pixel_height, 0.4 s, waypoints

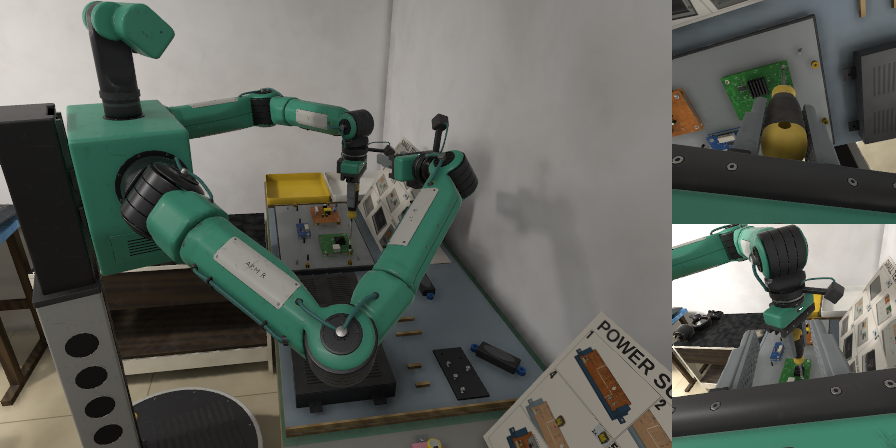R 134 303 941, -41 14 90, 91 0 41, 49. L 59 483 1118, 0 100 -1, -27 -1 -96, 33. Base. Camera 684, 1 45 89, 100 -3 0

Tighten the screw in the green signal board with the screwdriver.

R392157381 L352199202500387500467 B500500500
